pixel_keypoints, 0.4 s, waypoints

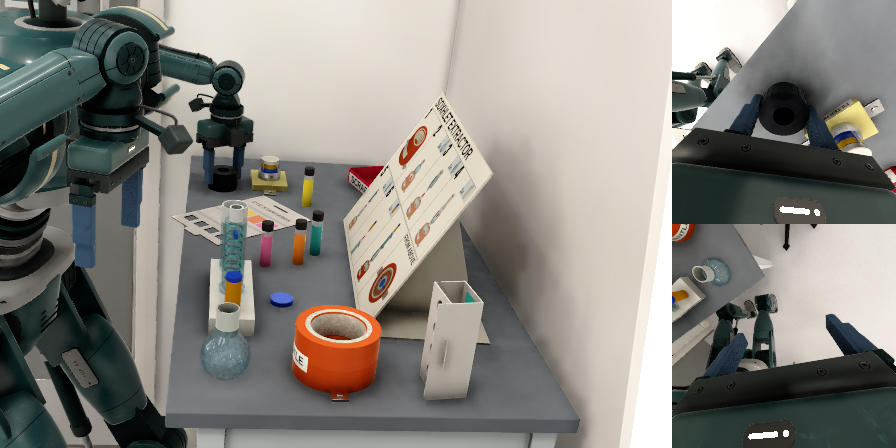R -256 12 1012, -11 92 38, -19 36 -91, 110. L -237 -102 1880, -10 92 39, 76 -18 63, 59. Base. Camera 1539, 10 -92 -39

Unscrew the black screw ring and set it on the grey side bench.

L390344500404421502368431498 B500500500
